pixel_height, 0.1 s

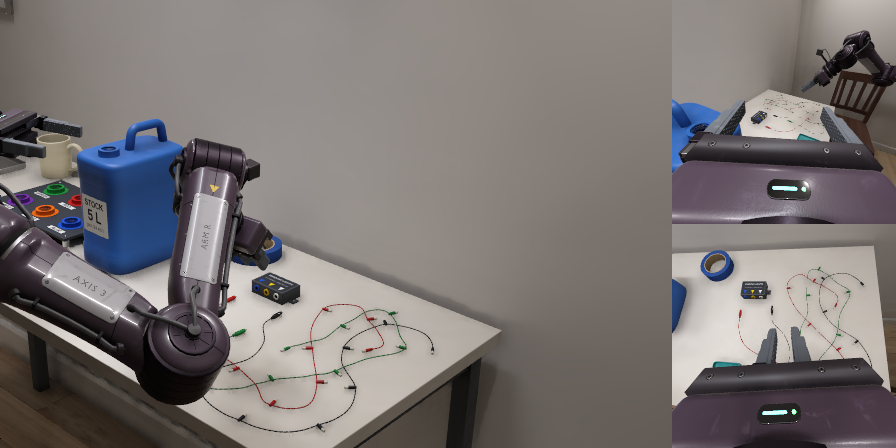R -106 612 1314, 33 74 59, 85 5 -53, 20. L -467 496 1525, 96 7 -26, -26 1 -96, 110. Camera 790, 1 38 92, 100 -4 0

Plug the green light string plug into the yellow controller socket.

R248272141486507508500 L056140294500500500500
